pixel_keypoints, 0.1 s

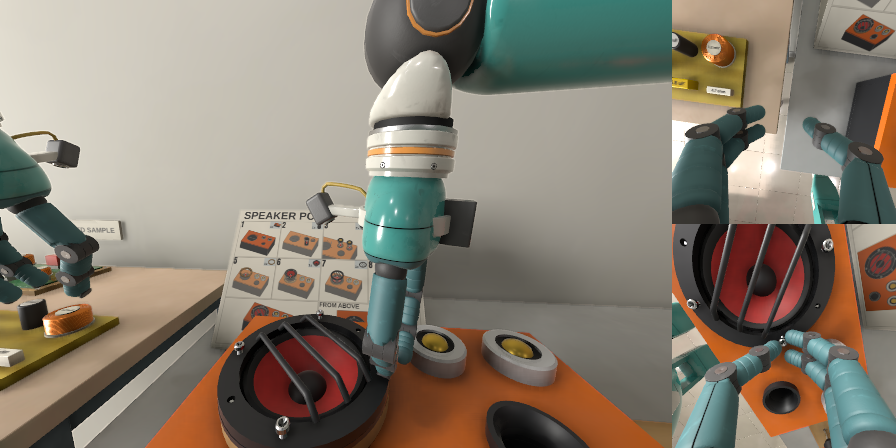R 46 108 195, -4 98 22, 41 -18 89, 3, tips 0 -11 145, 12 10 147, -12 8 146. L -297 59 230, -3 90 44, 100 4 -1, 40, tips 0 29 146, 12 -28 147, -12 -28 147. Base. Camera 293, 0 -99 -15

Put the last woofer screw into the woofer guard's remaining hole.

R565481500548702485555668514t500496500i500504500m500504500 L138408500242586500181583500t500499500i500500500m500500500 B500500500
